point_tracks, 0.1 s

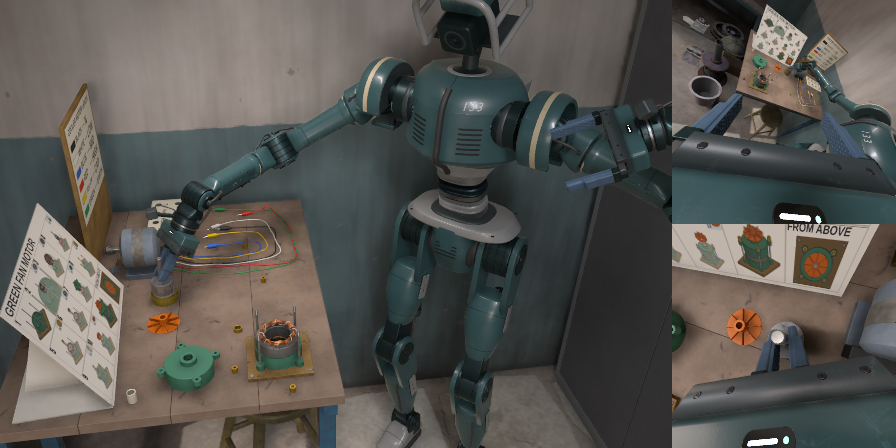R -421 120 1557, -45 89 11, -62 -40 67, 13. L 395 -113 1112, -89 28 36, -2 -81 58, 110. Base. Camera 973, 0 -86 -51
0: (181.0, 228.4, 1.544)
1: (163.1, 275.8, 1.546)
2: (157.0, 269.6, 1.568)
10: (638.6, 134.2, 1.068)
11: (556.5, 129.7, 1.150)
12: (573.4, 186.7, 1.074)
base: (0.000, 0.000, 0.000)

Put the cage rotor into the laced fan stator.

0: (180.7, 226.8, 1.542)
1: (162.2, 273.6, 1.546)
2: (157.4, 268.8, 1.563)
10: (638.5, 134.2, 1.068)
11: (556.4, 129.7, 1.150)
12: (573.3, 186.7, 1.074)
